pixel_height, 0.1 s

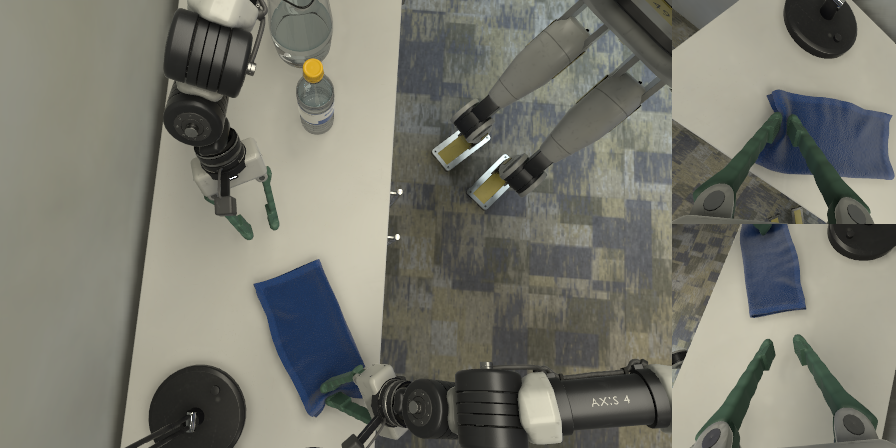R -125 774 103, 19 85 -49, -93 0 -37, 30. L 1 834 -186, -56 82 -10, -39 -16 91, 8. Camera 859, 1 99 13, 100 -1 0

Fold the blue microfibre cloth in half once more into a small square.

L332392028500500500499
